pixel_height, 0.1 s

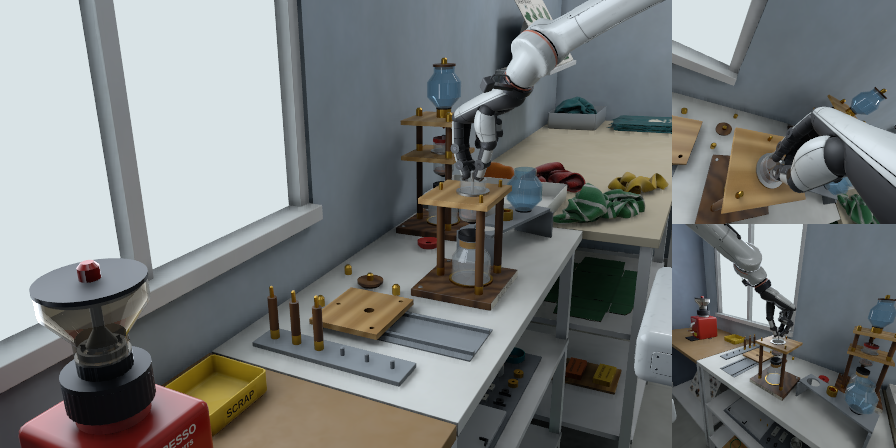R 277 324 1308, -1 100 5, -52 -5 85, 2, tips 21 54 177, 34 78 178, 8 78 178, -15 61 80, -31 59 72. Base. Camera 593, -1 31 95, 100 5 0

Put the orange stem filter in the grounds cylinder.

R473159292500500500505t500497500i500503500m500502500r500500500l501500500
